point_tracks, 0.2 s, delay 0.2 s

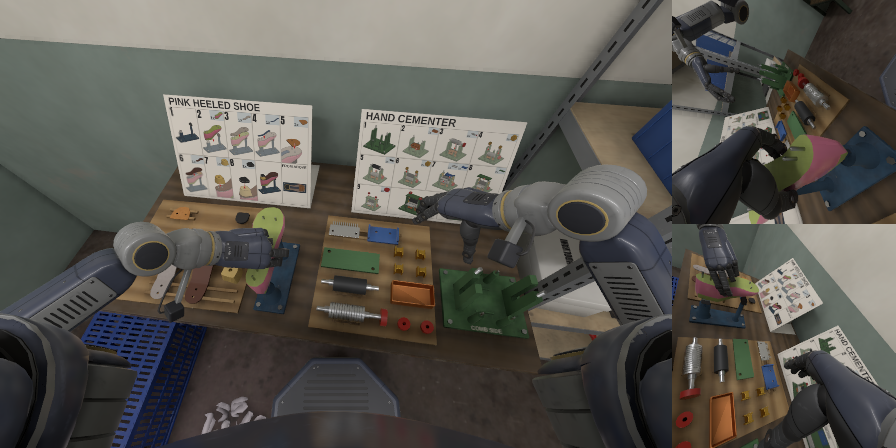R 204 25 515, 0 55 84, -64 -64 42, 96, tips 15 -12 123, 21 106 124, 4 106 125, -13 107 122, -28 104 102. L -156 66 594, 6 4 100, -100 -7 6, 41, tips 11 -18 124, 24 -73 125, 6 -76 125, -10 -43 56, -22 -42 50. Base. Head 0 57. Camera 697, 0 -54 -84
0: (467.0, 196.6, 0.414)
1: (467.2, 257.0, 0.491)
2: (418.0, 216.9, 0.539)
3: (0.015, -0.012, 0.123)
4: (0.021, 0.106, 0.124)
5: (0.004, 0.106, 0.125)
6: (-0.013, 0.107, 0.122)
7: (-0.028, 0.104, 0.102)
10: (242.4, 258.1, 0.475)
11: (250.9, 251.9, 0.596)
12: (277.9, 254.1, 0.592)
13: (0.011, -0.018, 0.124)
14: (0.024, -0.073, 0.125)
15: (0.006, -0.076, 0.125)
16: (-0.010, -0.043, 0.056)
17: (-0.022, -0.042, 0.050)
base: (0.000, 0.000, 0.000)
head: (0.001, 0.994)

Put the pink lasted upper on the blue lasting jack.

10: (243.5, 260.2, 0.482)
11: (255.0, 253.8, 0.603)
12: (275.3, 255.5, 0.600)
13: (0.013, -0.049, 0.115)
14: (0.023, -0.058, 0.122)
15: (0.005, -0.059, 0.120)
16: (-0.010, -0.044, 0.055)
